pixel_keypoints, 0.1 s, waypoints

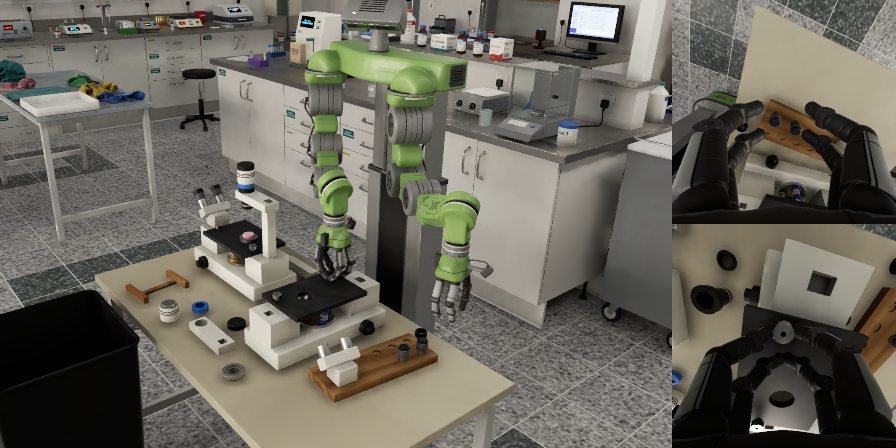R -7 136 1773, -2 92 39, 81 24 -53, 18, tips 18 -17 146, 18 17 146, -18 4 147, -18 -7 147. L 274 204 1552, -2 92 39, -53 32 -78, 45, tips 19 31 146, 18 -30 147, -18 -31 146, -18 30 147. Base. Camera 976, 2 -92 -39

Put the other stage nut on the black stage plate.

R495510507494567507494573507t500509497i500488496m500485492r500514493 L617558500608632502617617498t500499500i500501500m500500500r500500500 B500500500
